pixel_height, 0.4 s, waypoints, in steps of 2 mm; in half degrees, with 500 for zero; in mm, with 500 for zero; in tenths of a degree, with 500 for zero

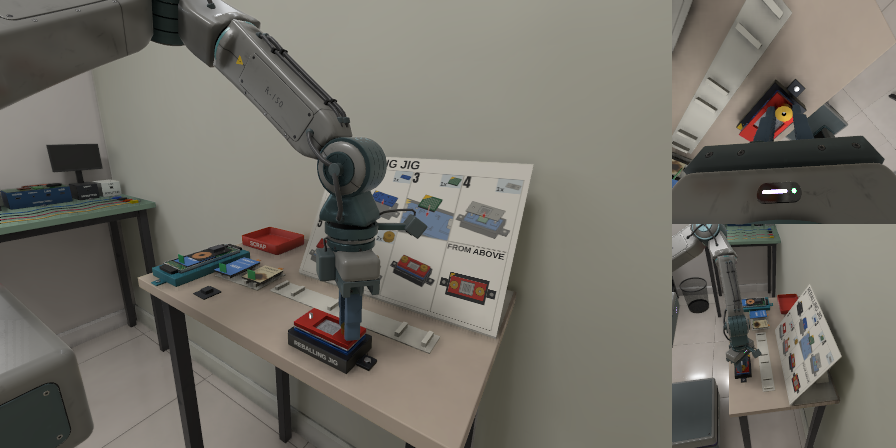R 20 264 402, 0 100 -1, 20 -1 -98, 24. Base. Camera 1118, 0 28 96, 100 0 0

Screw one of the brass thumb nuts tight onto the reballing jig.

R348323427500500500510 B500500500
